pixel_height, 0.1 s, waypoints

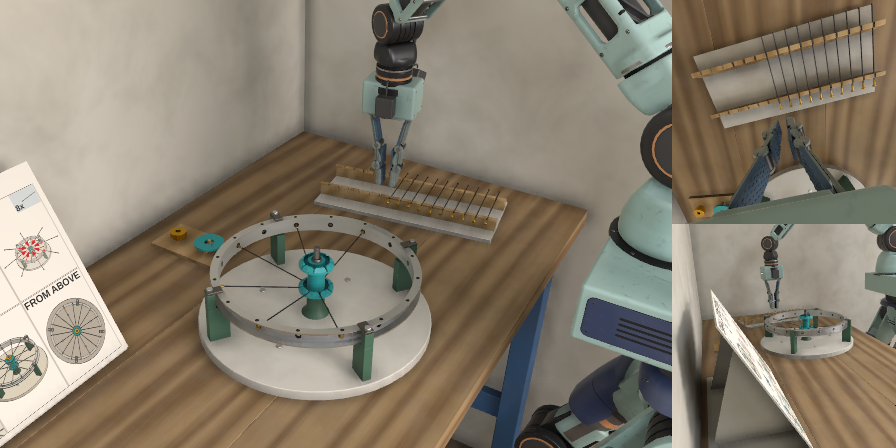R 115 652 1275, 0 100 -1, 93 -1 -36, 12. Base. Camera 752, 2 51 86, 100 -3 0

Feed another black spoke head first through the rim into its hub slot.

R386176088501501500500 B500500500
